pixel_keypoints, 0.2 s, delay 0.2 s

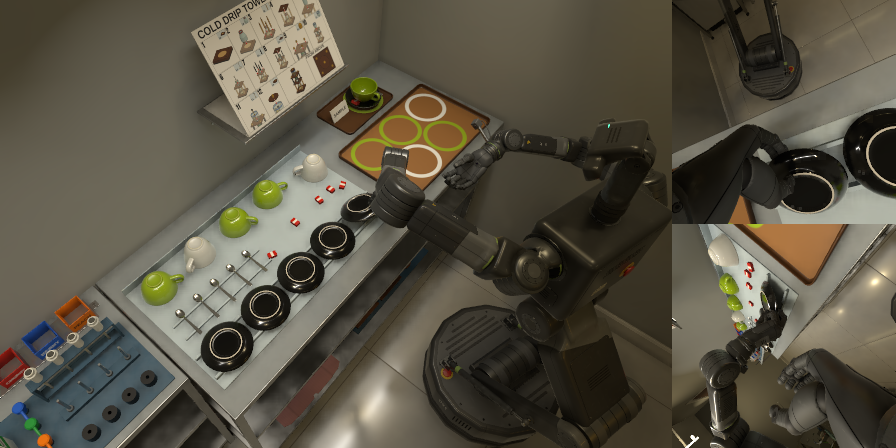R 337 -155 1395, -65 23 -72, -47 63 62, 31, tips 15 24 124, 21 70 126, 4 70 125, -12 70 122, -27 72 109. L 122 -58 1531, -57 23 79, -71 -63 -33, 15, tips 15 -33 122, 23 -64 124, 6 -63 123, -10 -43 56, -22 -41 51. Base. Camera 1284, 0 -58 -81

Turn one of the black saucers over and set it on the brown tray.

R631436506617419509608435499t500499500i500499500m500500500r500500500 L562431461534446465539453462t503478493i499512497m499509497r500500500l501500500 B500500500
